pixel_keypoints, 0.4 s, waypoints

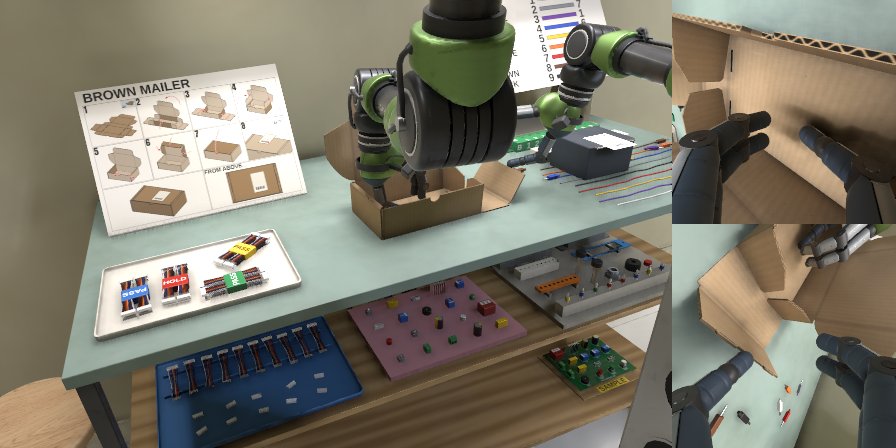R 340 -154 978, -73 49 47, -65 -73 -24, 59, tips 0 -38 145, 12 38 147, -12 38 146. L 144 -49 949, 55 56 62, -67 74 -7, 27, tips 0 23 146, 12 -21 146, -12 -21 147. Base. Camera 443, -8 -88 -47

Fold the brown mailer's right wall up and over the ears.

R714333494668406493647365494t500501501i500500500m500501500 L542411503561488501583450503t500522503i500500500m500501500 B500500500
